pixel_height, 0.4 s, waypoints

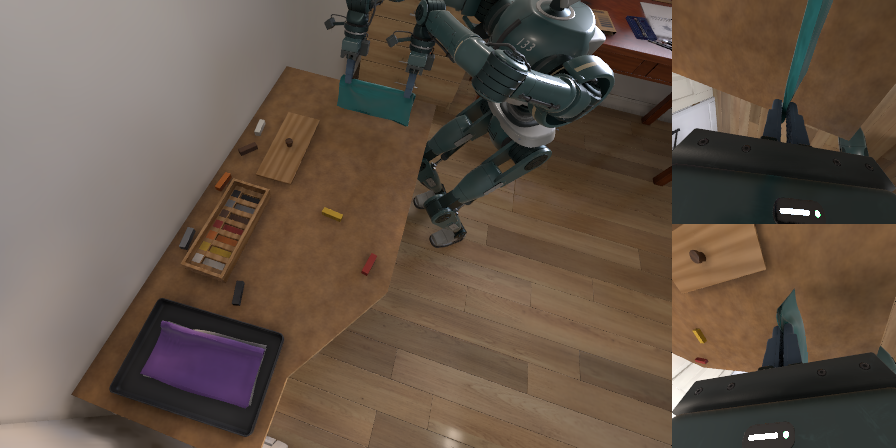R 70 655 879, -7 96 -26, 28 27 92, 3. L 250 652 820, -8 96 -27, 28 28 92, 8. Base. Camera 808, 4 88 48, 100 -5 0

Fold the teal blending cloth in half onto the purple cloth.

R334077166483499506502 L394090172484498504497 B500500500
